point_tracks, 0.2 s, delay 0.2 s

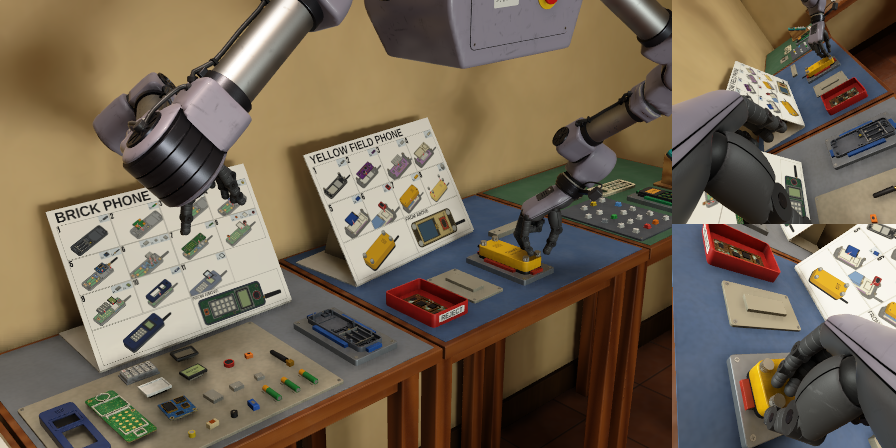R 436 53 1783, 4 93 37, -100 1 6, 19, tips 15 30 124, 22 64 126, 5 64 125, -11 40 66, -27 38 60. L -208 -19 1387, 16 88 45, -64 45 -63, 96, tips 15 12 123, 26 -105 124, 5 -106 125, -16 -106 122, -40 -102 103. Base. Camera 767, -3 -93 -36
0: (540.7, 195.3, 1.738)
1: (546.6, 247.5, 1.782)
2: (528.3, 247.8, 1.784)
3: (0.015, 0.030, 0.124)
4: (0.022, 0.064, 0.126)
5: (0.005, 0.064, 0.125)
6: (-0.011, 0.040, 0.066)
7: (-0.027, 0.038, 0.060)
10: (193.4, 145.6, 1.333)
11: (184.7, 226.9, 1.351)
12: (235.5, 196.6, 1.424)
13: (0.015, 0.012, 0.123)
14: (0.026, -0.105, 0.124)
15: (0.005, -0.106, 0.125)
16: (-0.016, -0.106, 0.122)
17: (-0.040, -0.102, 0.103)
base: (0.000, 0.000, 0.000)

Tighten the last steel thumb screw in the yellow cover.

0: (541.0, 194.4, 1.740)
1: (541.7, 244.1, 1.798)
2: (533.1, 249.8, 1.770)
7: (-0.027, 0.038, 0.059)
10: (193.2, 145.5, 1.333)
11: (184.5, 226.8, 1.351)
12: (235.3, 196.5, 1.424)
